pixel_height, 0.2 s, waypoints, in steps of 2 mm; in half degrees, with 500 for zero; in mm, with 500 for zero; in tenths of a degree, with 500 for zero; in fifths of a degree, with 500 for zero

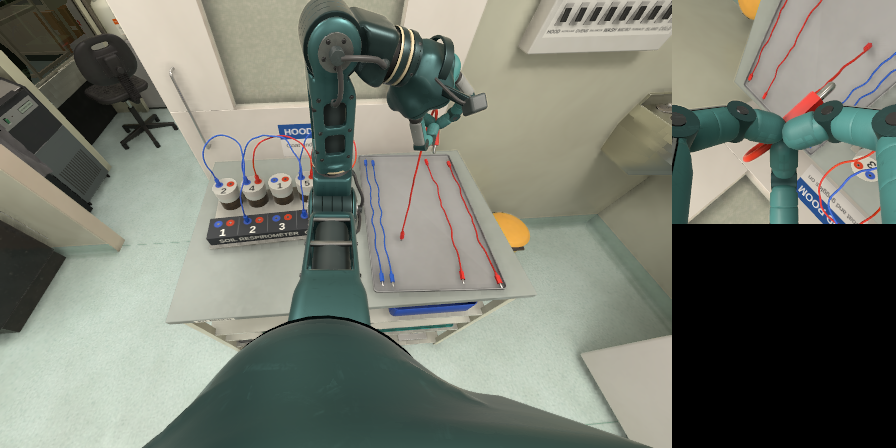R 174 255 386, 52 81 27, -84 53 3, 2, tips 0 -8 138, 7 4 132, -9 5 138. Base. Head -8 54. Camera 1570, 0 81 58, 100 0 0

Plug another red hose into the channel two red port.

R408132660508501496498t500509494i497498497m512493490 B500500500
